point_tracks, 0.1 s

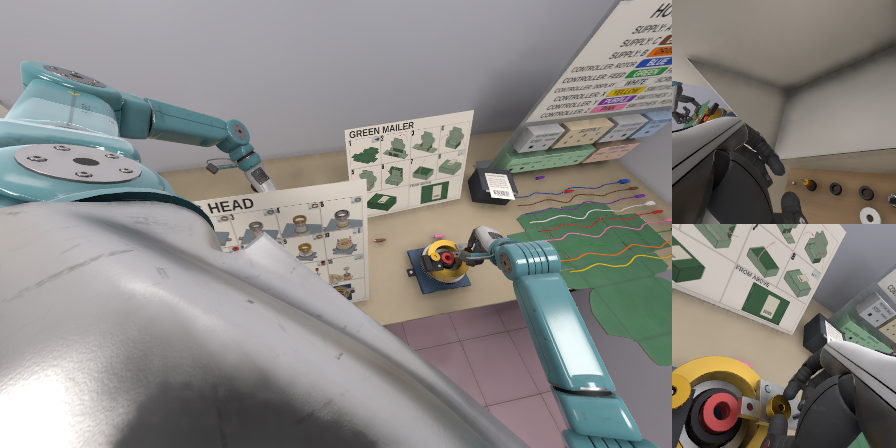R 367 81 622, 0 53 85, 38 -79 49, 9, tips 17 30 106, 18 65 107, 7 44 68. L -201 -54 701, 0 53 85, -75 -56 35, 11, tips 17 -28 107, 18 -66 107, 6 -44 74. Base. Head 39 58. Camera 674, 0 -53 -85
0: (493.4, 230.7, 0.519)
1: (466.9, 256.7, 0.614)
2: (467.8, 247.7, 0.629)
3: (0.017, 0.030, 0.106)
4: (0.018, 0.065, 0.107)
5: (0.007, 0.044, 0.068)
10: (259.8, 179.2, 0.599)
11: (267.5, 203.2, 0.707)
12: (274.1, 208.5, 0.696)
13: (0.017, -0.028, 0.107)
14: (0.018, -0.066, 0.107)
15: (0.006, -0.044, 0.074)
base: (0.000, 0.000, 0.000)
head: (0.681, 1.017)

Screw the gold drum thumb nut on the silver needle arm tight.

0: (492.9, 230.5, 0.521)
1: (467.2, 256.4, 0.616)
2: (466.9, 247.5, 0.630)
3: (0.017, 0.030, 0.105)
4: (0.018, 0.066, 0.107)
5: (0.007, 0.044, 0.070)
10: (259.8, 179.1, 0.599)
11: (267.6, 203.1, 0.707)
12: (274.2, 208.5, 0.696)
14: (0.018, -0.066, 0.108)
